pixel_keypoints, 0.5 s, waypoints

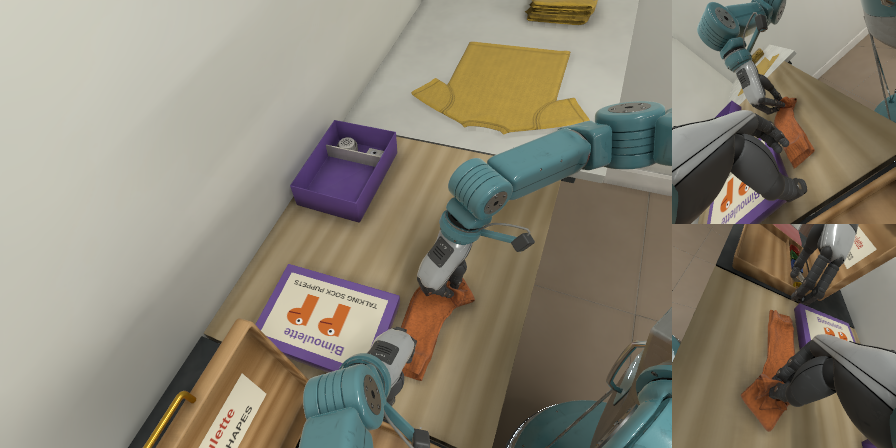R 200 114 797, 35 47 81, -80 60 -1, 0, tips 16 37 125, 21 51 126, 5 50 124. L 93 231 682, 16 61 78, -38 77 -52, 53, tips 15 -13 124, 21 -81 125, 4 -81 125. Base. Camera 1544, -16 -60 -78

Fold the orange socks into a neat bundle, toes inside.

R595558506612593505603603505t503528486i498483491m501495496 L555679501551762499568691502t500500500i500500500m500501500 B500500500
